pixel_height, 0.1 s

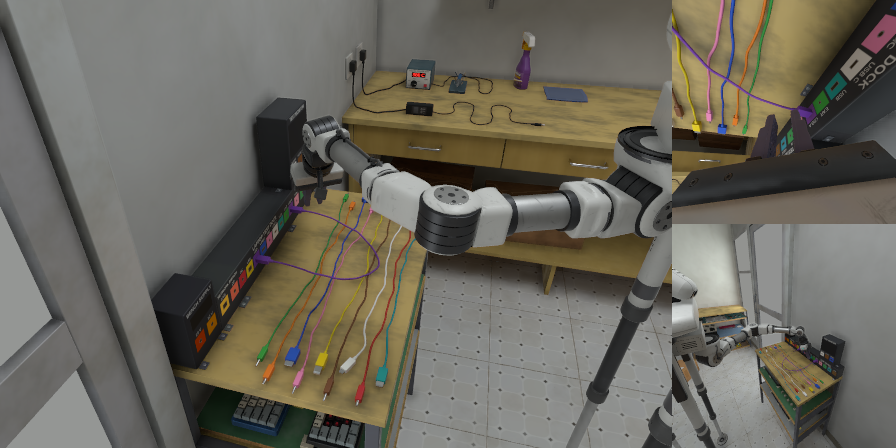R -66 620 1030, -13 92 37, -94 0 -33, 20. Base. Camera 721, -1 56 83, 100 2 0

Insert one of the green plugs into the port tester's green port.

R321191101500525500500 B500500500
